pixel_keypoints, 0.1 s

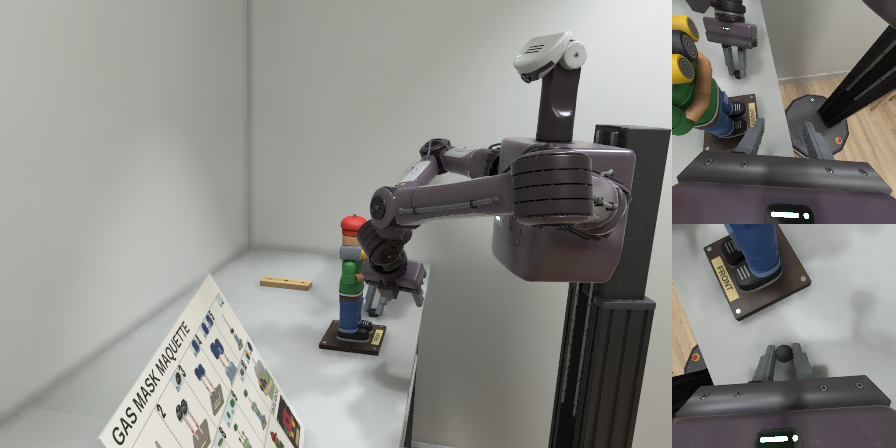R 94 212 1393, -29 94 -19, -82 -15 55, 24. L 138 148 1131, 29 57 77, 89 13 -44, 55. Base. Camera 536, 3 -97 -22

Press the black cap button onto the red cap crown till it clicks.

R551540492542609496535607486 L554562500 B500500500
